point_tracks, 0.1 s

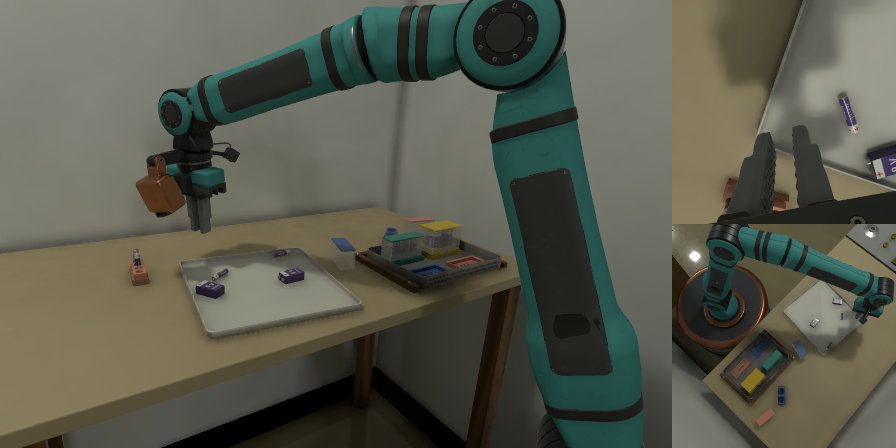R -272 3 873, -2 93 36, 86 19 -46, 15. Camera 367, 6 -95 -29
0: (193.8, 166.1, 0.830)
1: (193.5, 222.8, 0.881)
2: (206.1, 226.2, 0.865)

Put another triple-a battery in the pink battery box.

0: (221.7, 165.2, 0.867)
1: (211.6, 221.8, 0.900)
2: (223.3, 225.4, 0.881)
